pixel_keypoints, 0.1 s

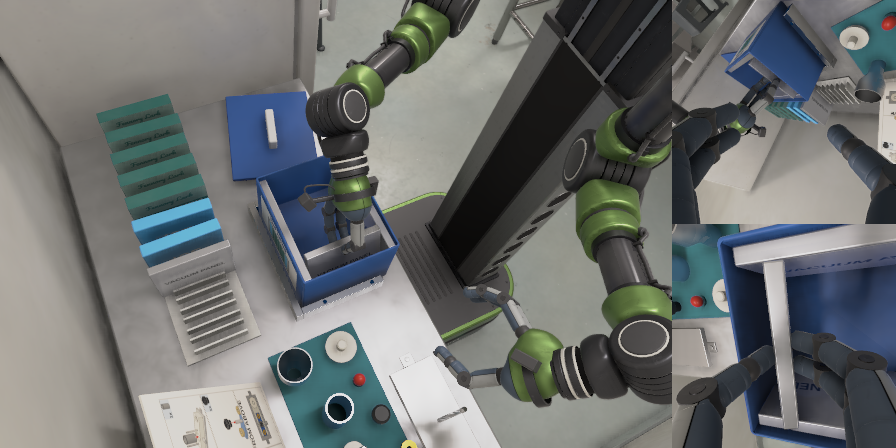R 11 30 912, -10 69 72, -44 -68 59, 10, tips 0 -14 145, 12 13 146, -12 13 146. L 174 142 732, -62 -30 72, -50 86 -7, 74, tips 0 46 146, 12 -45 147, -12 -45 147. Base. Camera 1823, 9 -45 -89

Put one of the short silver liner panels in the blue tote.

R515458511509538513504526506t500509497i500491497m500493497 L699713500605695500640604500t500500500i500500500m500500500 B500500500
